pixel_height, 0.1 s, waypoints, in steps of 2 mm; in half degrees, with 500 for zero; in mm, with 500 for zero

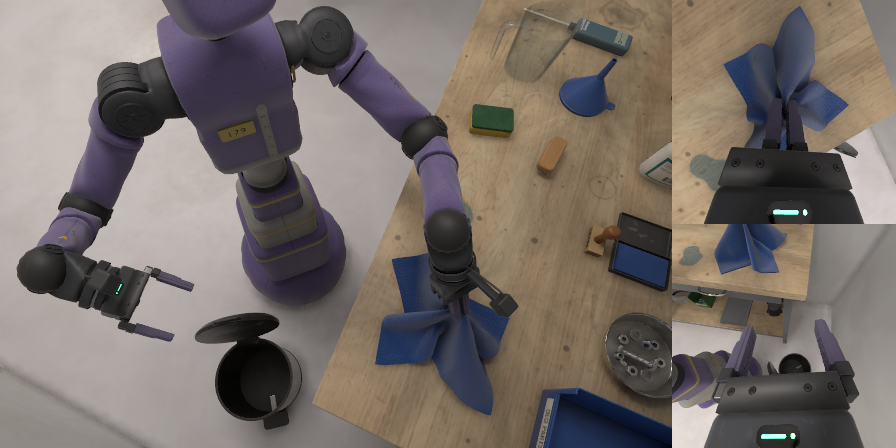R -249 613 101, 86 45 -24, -20 -13 -97, 68. L 202 691 114, 27 83 -49, -88 0 -48, 6. Camera 1723, -1 93 36, 100 1 0

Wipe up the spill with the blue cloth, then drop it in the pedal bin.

R174309555500500500500 L470278544498493499499
